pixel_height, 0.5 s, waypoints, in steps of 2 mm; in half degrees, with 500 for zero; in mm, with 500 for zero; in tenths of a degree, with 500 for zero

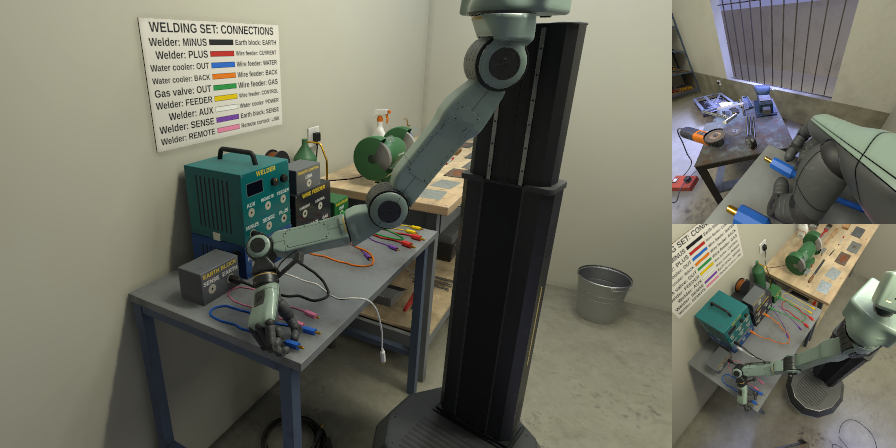R -106 681 916, 50 85 -19, -36 0 -93, 16, tips 22 32 129, 23 81 131, 8 52 90, -13 48 80. Base. Camera 1480, 0 37 93, 100 0 0

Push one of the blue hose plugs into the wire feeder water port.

R291348399500500500494t500505500i501495500m500500499r500500500 B500500500
